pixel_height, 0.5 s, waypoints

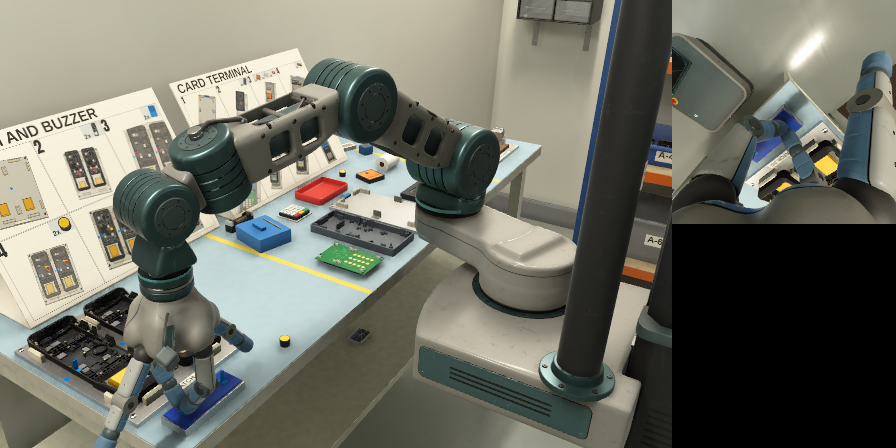R -192 549 623, 0 100 0, -83 0 56, 0, tips 0 -8 157, 119 0 143, 0 8 158, -117 0 144. Base. Camera 586, 0 44 90, 100 0 0

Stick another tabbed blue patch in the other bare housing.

R172366077500500499500t500503498i499500501m500494497r504500503 B500500500
